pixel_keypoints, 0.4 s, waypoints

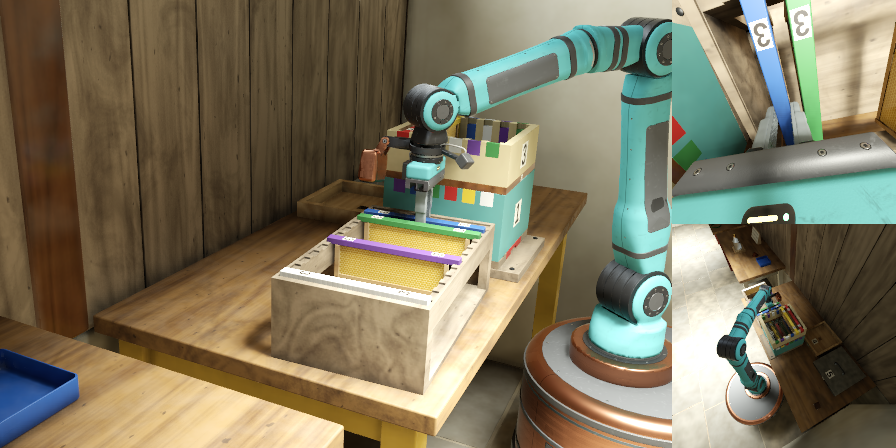R 176 -12 1469, -3 95 32, -41 28 -87, 19. Camera 609, 3 -95 -32

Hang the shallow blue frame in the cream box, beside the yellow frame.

R590382493587467488584470499
